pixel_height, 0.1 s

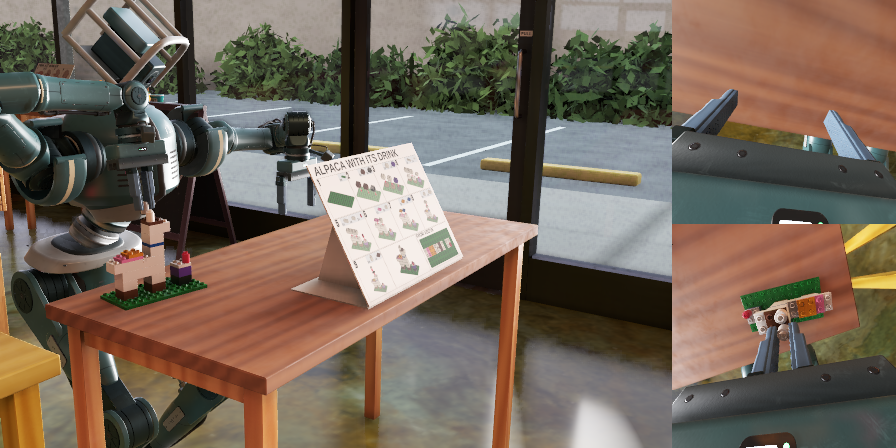R -377 317 1422, 12 98 -12, -69 0 -72, 14. L -97 412 1844, -1 100 1, -57 0 -82, 110. Base. Camera 503, 0 24 97, 100 -1 0

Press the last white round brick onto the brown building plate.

R144205181500500500486 B500500500
